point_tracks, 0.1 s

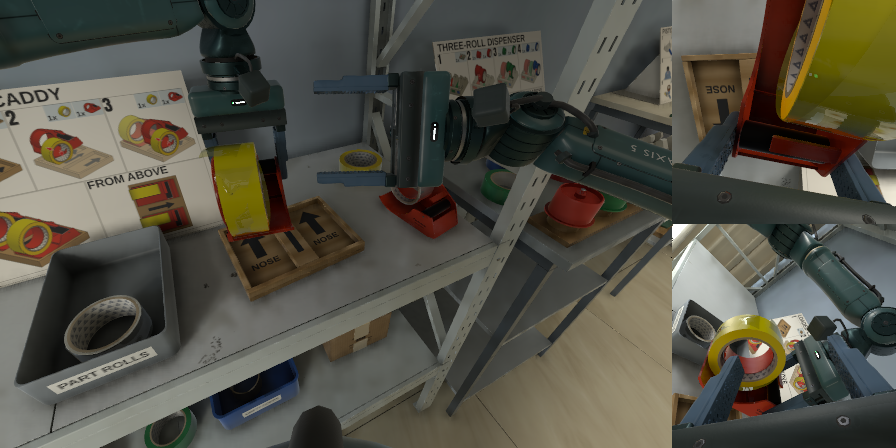R -10 -95 323, -100 3 -2, -2 -96 -28, 80. L -122 -74 450, 2 81 58, -96 18 -22, 75. Base. Head -3 40. Camera 414, 0 -76 -64
0: (438.2, 130.8, 0.326)
1: (327.0, 180.4, 0.337)
2: (324.3, 81.8, 0.309)
10: (234.9, 85.4, 0.380)
11: (218.5, 177.8, 0.440)
12: (284.4, 168.3, 0.461)
base: (0.000, 0.000, 0.000)
head: (-0.051, 0.700)

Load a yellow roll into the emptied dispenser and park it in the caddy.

0: (438.1, 130.8, 0.326)
1: (326.9, 180.4, 0.337)
2: (324.1, 81.7, 0.309)
10: (232.0, 115.0, 0.407)
11: (223.3, 199.6, 0.463)
12: (274.6, 187.6, 0.489)
head: (-0.049, 0.699)
